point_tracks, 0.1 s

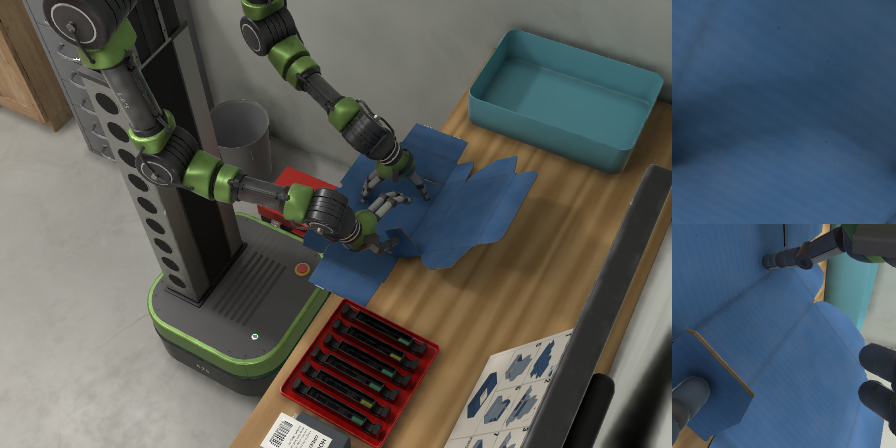R 137 -8 1754, 74 -20 64, 15 -88 -45, 86, tips 0 -52 145, 12 51 146, -12 51 146. L 142 -68 1914, 5 59 80, 100 1 -7, 126, tips 0 75 146, 12 -74 147, -12 -74 146. Base. Camera 1522, -5 -59 -80
0: (357.8, 230.5, 1.678)
1: (392.7, 240.1, 1.778)
2: (401.6, 198.0, 1.731)
3: (0.000, -0.052, 0.145)
4: (0.012, 0.051, 0.146)
5: (-0.012, 0.051, 0.146)
10: (394.5, 162.2, 1.818)
11: (424.5, 194.9, 1.909)
12: (363.7, 194.6, 1.919)
13: (0.000, 0.075, 0.146)
14: (0.012, -0.074, 0.147)
15: (-0.012, -0.074, 0.146)
base: (0.000, 0.000, 0.000)

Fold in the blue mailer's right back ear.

0: (366.4, 227.1, 1.707)
1: (400.9, 232.4, 1.808)
2: (407.3, 191.6, 1.757)
10: (394.4, 163.3, 1.822)
11: (424.2, 195.9, 1.914)
12: (363.6, 195.5, 1.923)
13: (0.000, 0.074, 0.146)
14: (0.012, -0.072, 0.148)
15: (-0.012, -0.069, 0.149)
